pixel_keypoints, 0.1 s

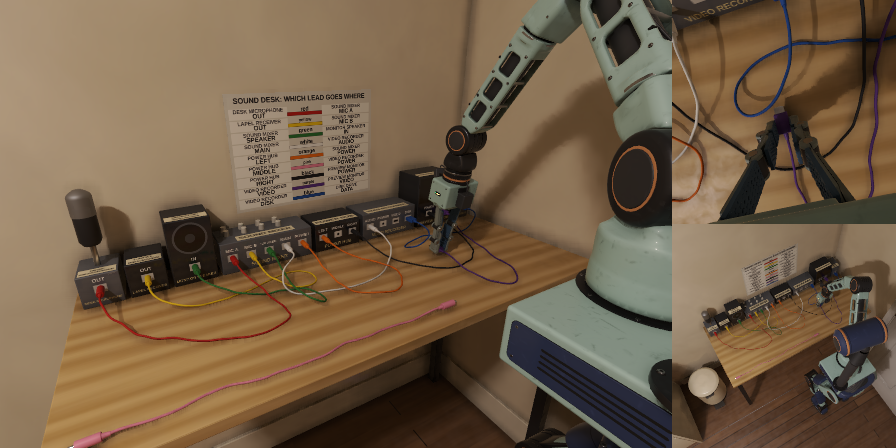R 272 51 958, -7 86 50, 88 -18 43, 19. Base. Camera 437, -2 -93 -36

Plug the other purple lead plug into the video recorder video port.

R606445505594508509600505500 B500500500
